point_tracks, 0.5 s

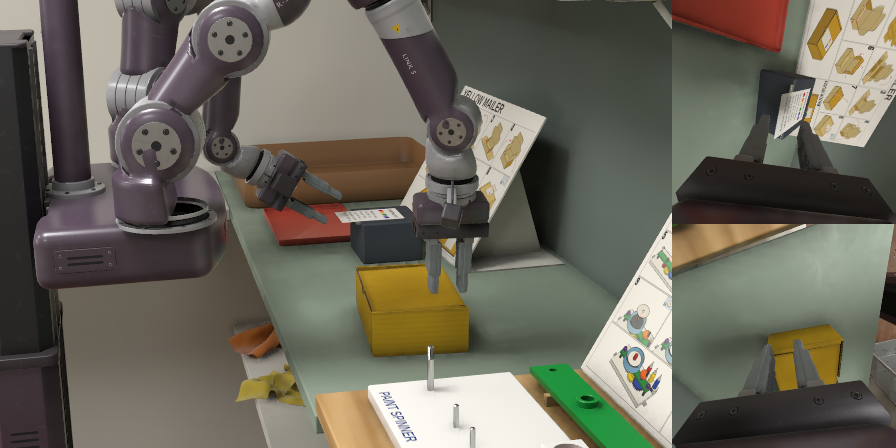R 151 78 1521, 0 92 39, -100 3 -9, 28. L -15 -33 2022, 85 46 27, 51 -85 -13, 40. Base. Camera 584, -2 -97 -26
0: (450.1, 197.9, 1.475)
1: (463.9, 279.5, 1.523)
2: (428.9, 280.9, 1.519)
10: (269.2, 173.1, 1.989)
11: (334.9, 190.2, 2.018)
12: (318.0, 218.8, 2.026)
base: (0.000, 0.000, 0.000)

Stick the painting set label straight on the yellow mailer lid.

0: (450.0, 197.9, 1.475)
1: (463.9, 279.5, 1.523)
2: (428.9, 280.9, 1.519)
10: (281.3, 180.4, 1.997)
11: (346.5, 197.3, 2.026)
12: (329.6, 225.8, 2.034)
